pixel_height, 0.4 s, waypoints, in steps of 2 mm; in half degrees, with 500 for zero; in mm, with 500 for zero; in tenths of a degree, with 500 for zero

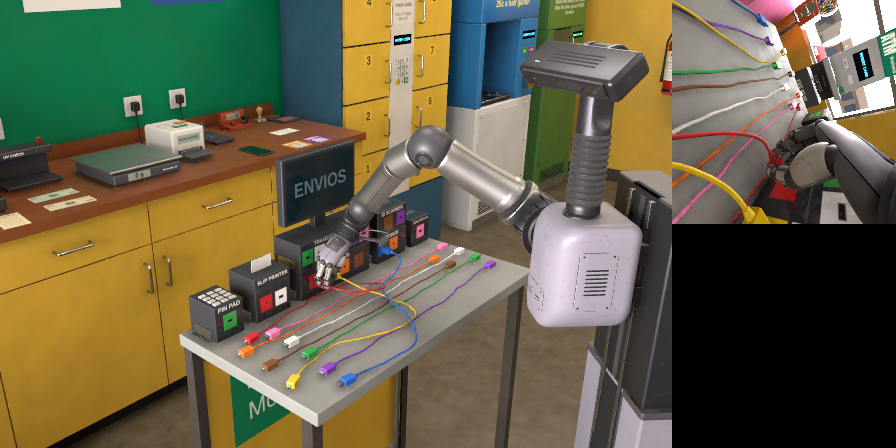R -28 717 1459, -22 97 12, -59 -3 -81, 10, tips 12 28 105, 20 48 105, 5 52 106, -8 36 47. Base. Camera 1617, 0 36 93, 100 1 0

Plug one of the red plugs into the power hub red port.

R323279450500494500490t502520492i498491496m500490496r500500500 B500500500
